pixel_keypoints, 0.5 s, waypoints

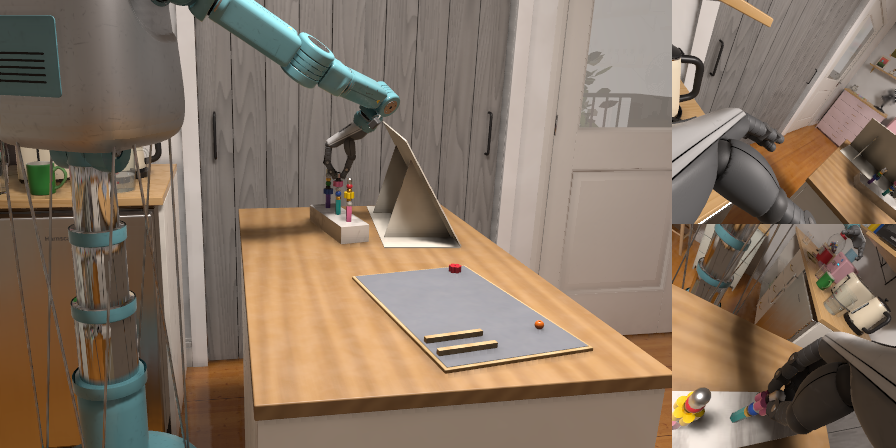R 10 -131 1628, -1 96 27, -96 -9 27, 4, tips 15 38 123, 24 59 125, 6 55 124. L -679 -326 1746, 84 47 -26, -36 12 -93, 96, tips 15 12 123, 21 -106 124, 4 -106 125. Base. Camera 463, 2 -96 -27

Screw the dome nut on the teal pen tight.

R502355498503425495501424500t502512495i498491497m500496499 L228299499244324499273327500t500500500 B500500500
